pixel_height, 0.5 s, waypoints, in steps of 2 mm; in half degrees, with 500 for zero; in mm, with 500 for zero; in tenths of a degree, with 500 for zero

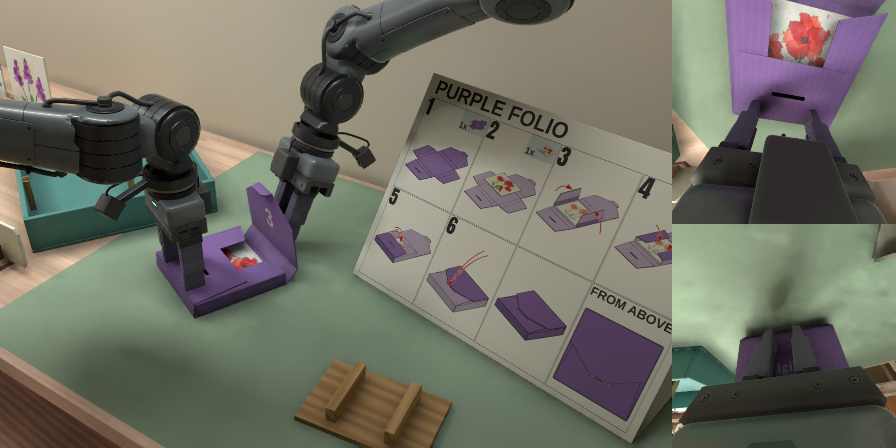R -76 566 865, -34 91 -22, 54 0 -84, 24. L -208 577 781, 0 100 0, 53 0 -85, 64. Base. Camera 1393, 0 54 84, 100 0 0

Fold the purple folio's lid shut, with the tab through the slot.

R260235412500500500500 L181270404500500500499 B500500500
